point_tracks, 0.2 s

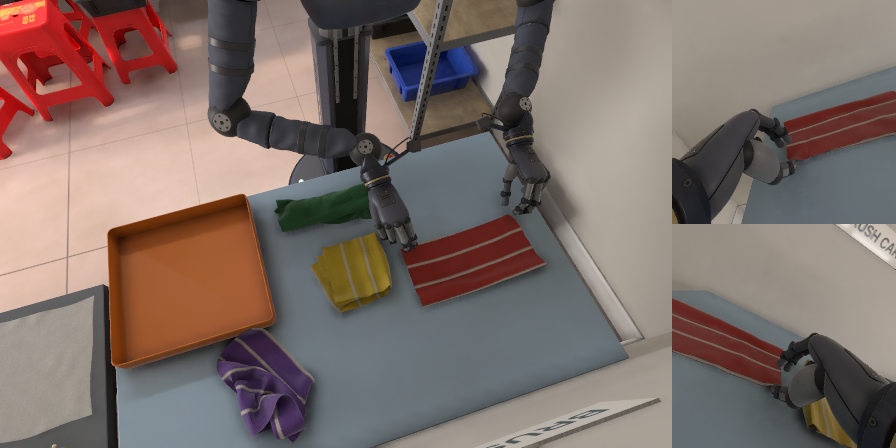R 159 35 882, 34 74 58, 15 57 -81, 26, tips 15 26 124, 23 68 125, 6 67 125, -10 41 66, -21 39 59. L 416 -45 915, -13 85 50, -39 -51 76, 26, tips 15 -27 124, 24 -67 125, 6 -68 125, -10 -41 66, -21 -39 60. Base. Camera 847, -3 -45 -89
0: (392.0, 197.3, 0.812)
1: (402.3, 232.5, 0.901)
2: (408.3, 244.8, 0.864)
3: (0.015, 0.026, 0.124)
4: (0.023, 0.068, 0.125)
5: (0.006, 0.067, 0.125)
6: (-0.010, 0.041, 0.066)
7: (-0.021, 0.039, 0.059)
10: (531.3, 156.0, 0.854)
11: (504.6, 199.5, 0.932)
12: (519.0, 208.8, 0.897)
13: (0.015, -0.027, 0.124)
14: (0.024, -0.067, 0.125)
15: (0.006, -0.068, 0.125)
16: (-0.010, -0.041, 0.066)
17: (-0.021, -0.039, 0.060)
base: (0.000, 0.000, 0.000)

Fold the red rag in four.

0: (391.0, 189.4, 0.800)
1: (401.0, 225.4, 0.890)
2: (407.7, 238.5, 0.850)
3: (0.015, 0.024, 0.124)
4: (0.023, 0.070, 0.125)
5: (0.006, 0.069, 0.125)
7: (-0.021, 0.039, 0.058)
10: (535.1, 148.7, 0.841)
11: (507.1, 192.9, 0.921)
12: (522.7, 202.9, 0.883)
13: (0.015, -0.024, 0.124)
14: (0.024, -0.069, 0.125)
15: (0.006, -0.070, 0.125)
16: (-0.010, -0.041, 0.065)
17: (-0.021, -0.040, 0.059)
